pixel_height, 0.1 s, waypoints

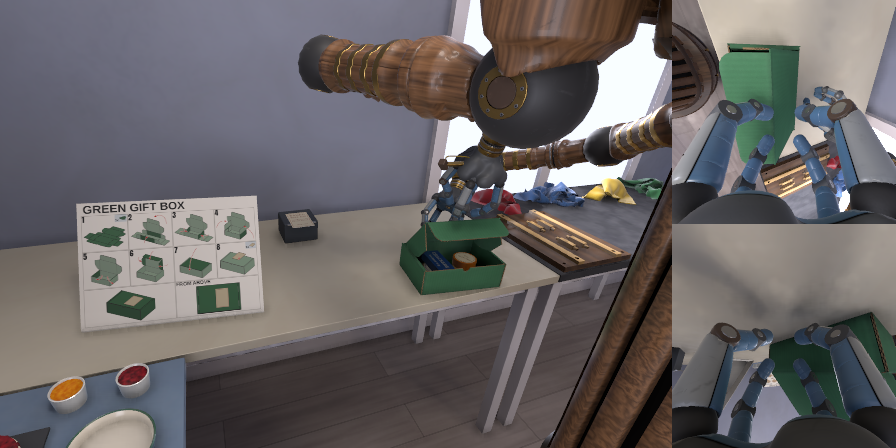R 365 576 1129, -42 71 -57, 26 -50 -82, 50, tips 0 -35 179, 34 0 179, 0 35 179, -35 0 179. L 365 387 947, -7 94 34, -84 -24 49, 50, tips 0 35 179, 35 0 179, 0 -35 179, -35 0 179. Base. Camera 632, 2 44 90, 100 -4 0

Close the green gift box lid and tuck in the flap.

R436235057500500500501t500500500i500500500m500500500r500500500 L462205243500500500502t500503500i503500500m500498500r497500500 B500501500
